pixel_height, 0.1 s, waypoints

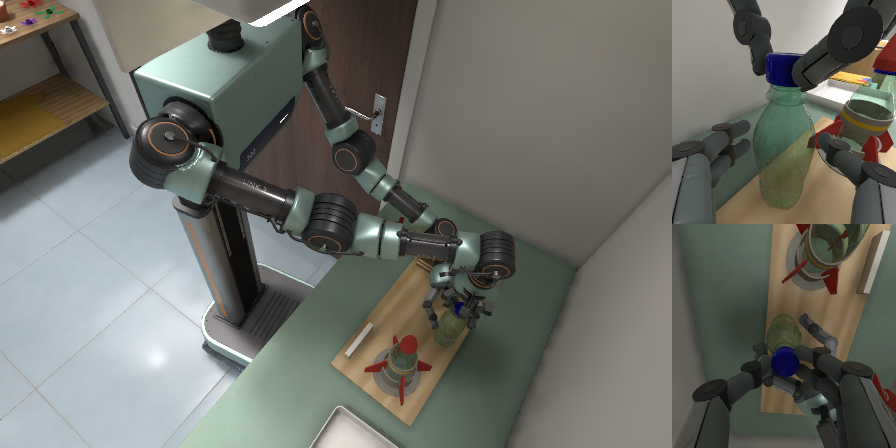R 324 865 438, 2 100 5, -88 -1 48, 22, tips 0 -20 146, 12 19 146, -12 19 146. L 323 946 437, 6 29 -96, -100 1 -6, 73, tips 0 45 145, 12 -44 146, -12 -44 147. Base. Camera 1060, 3 79 62, 100 -3 0

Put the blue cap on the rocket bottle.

R461308191495500502485t500515495i500488496m500489496 L452322114501500500502t500501500i500499500m500499500 B500500499
